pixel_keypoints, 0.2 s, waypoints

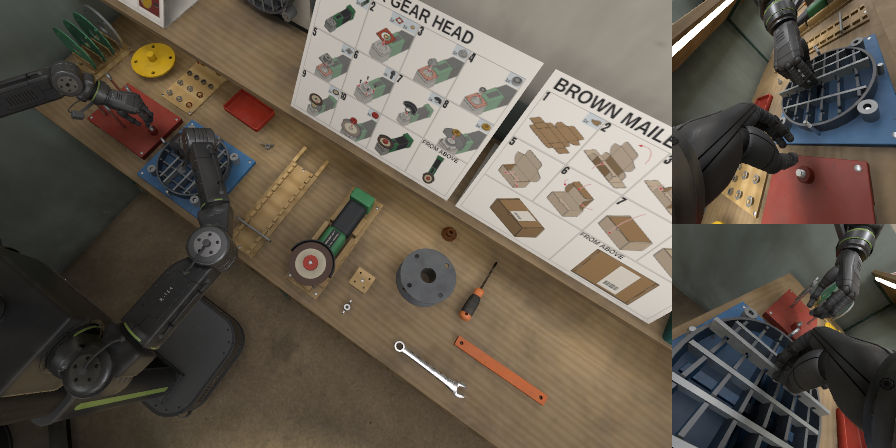R -443 -199 1070, -7 30 95, -82 -57 11, 0, tips 13 34 104, 21 45 105, 6 45 105, -9 36 47, -18 35 42. L -574 -301 1062, 3 33 94, -100 5 1, 14, tips 13 -26 105, 20 -53 106, 5 -53 105, -8 -34 55, -18 -33 50. Base. Camera 1013, 2 -34 -94

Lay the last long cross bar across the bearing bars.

R337369507354402507349397507t506535478i494481489m497479486r500500500l501499501 L283307500300348500314347500t500501500i500499500m500500500r500500500l501501501 B500500500
